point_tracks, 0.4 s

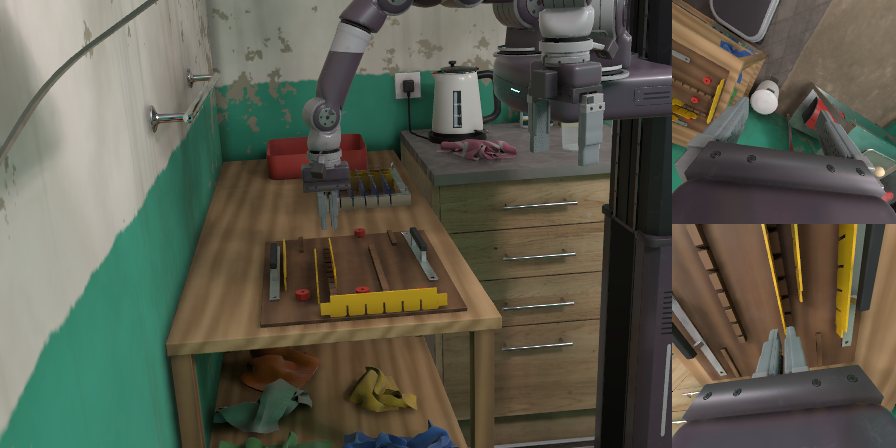R -15 -3 1629, 6 95 30, -100 8 -4, 10. L 321 -105 1113, 6 95 31, 41 25 -88, 94. Base. Camera 571, -6 -95 -30
0: (324.1, 164.8, 1.593)
1: (335.1, 220.8, 1.629)
2: (320.7, 221.9, 1.628)
10: (564.1, 62.5, 1.077)
11: (589.9, 155.7, 1.063)
12: (536.5, 141.8, 1.163)
base: (0.000, 0.000, 0.000)

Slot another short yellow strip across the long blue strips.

0: (324.2, 165.0, 1.595)
1: (335.2, 220.9, 1.631)
2: (320.8, 222.1, 1.630)
10: (564.1, 62.5, 1.077)
11: (589.9, 155.6, 1.064)
12: (536.5, 141.8, 1.163)
